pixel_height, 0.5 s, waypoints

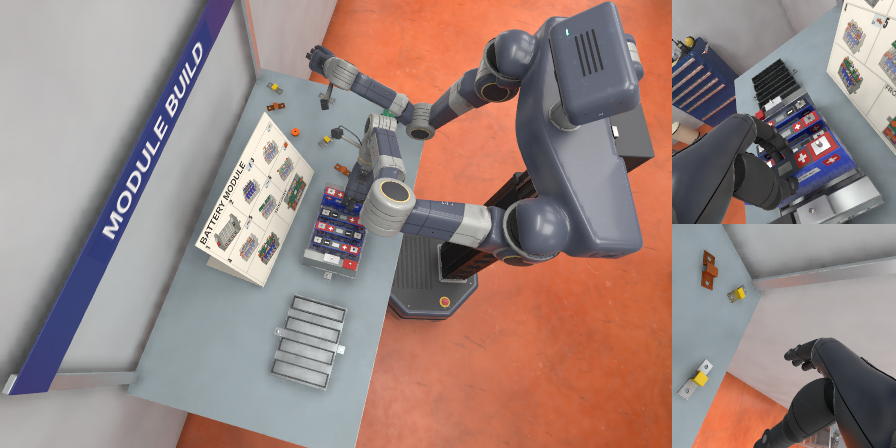R 30 1090 925, 32 77 56, -87 0 49, 96, tips 15 -13 123, 21 106 124, 4 106 125, -13 107 122, -28 104 102. L 93 1084 467, -10 99 2, 26 1 97, 21, tips 14 -30 124, 23 -66 125, 6 -66 125, -11 -43 56, -22 -41 51. Base. Camera 1244, 5 94 33, 100 -5 0

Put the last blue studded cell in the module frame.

R327068155500500500500t500500500i500500500m500500500r500500500l500500500 L349198147500500500485t503469487i499516495m499517493r500500500l500500500 B500500500
